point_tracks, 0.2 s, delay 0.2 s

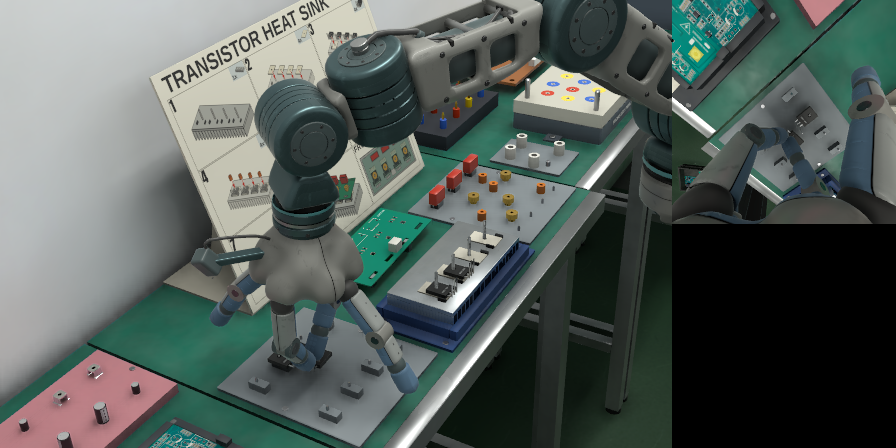R -28 133 972, 1 84 54, 48 -48 73, 0, tips 0 -7 157, 112 0 148, 0 9 157, -112 0 148. Camera 659, -6 -85 -51
0: (304.6, 256.1, 0.907)
1: (303.4, 356.3, 0.965)
2: (313.0, 345.1, 0.980)
3: (0.000, -0.007, 0.157)
4: (0.112, 0.000, 0.148)
5: (0.000, 0.009, 0.157)
6: (-0.112, 0.000, 0.148)

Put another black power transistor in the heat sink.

0: (334.2, 208.2, 0.911)
1: (333.6, 312.4, 0.966)
2: (337.8, 301.0, 0.983)
3: (0.000, -0.002, 0.155)
4: (0.105, 0.000, 0.153)
5: (0.000, 0.002, 0.154)
6: (-0.105, 0.000, 0.153)
